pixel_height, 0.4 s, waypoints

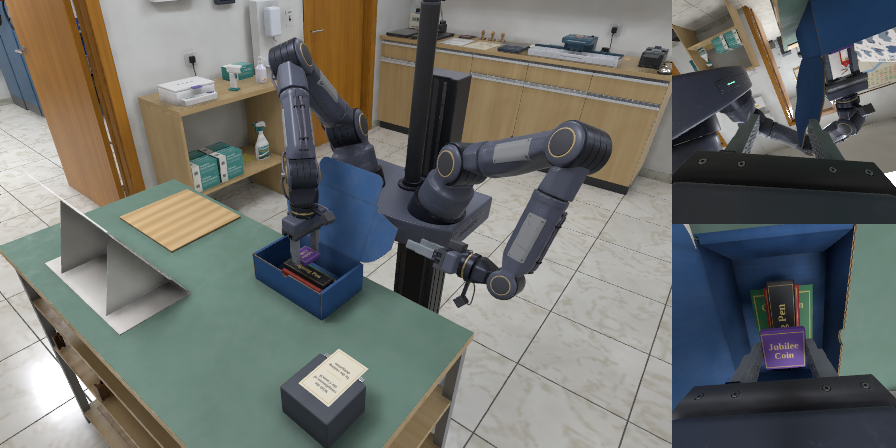R -75 673 937, 0 100 0, -66 0 -75, 55. L 206 630 914, -76 1 66, -59 -43 -68, 64. Base. Camera 770, 0 53 85, 100 0 0

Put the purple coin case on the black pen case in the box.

R306264062500500500515 L417244141500500500500 B500500500
